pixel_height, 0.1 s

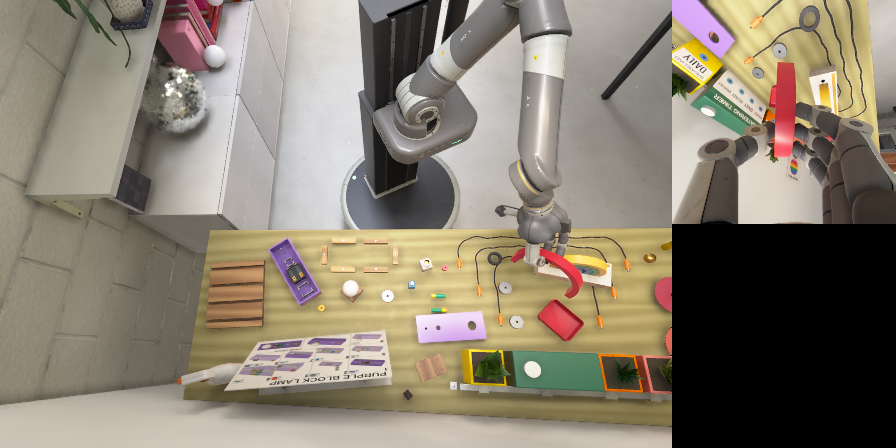R 422 976 252, 32 86 -40, 61 13 78, 19, tips 0 -21 175, 30 20 178, 0 20 178, -30 20 178. Base. Camera 1230, -11 93 34, 99 12 0

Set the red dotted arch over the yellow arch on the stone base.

R565249251504479498485t500528486i500484494m500484494r500483494 B500500500
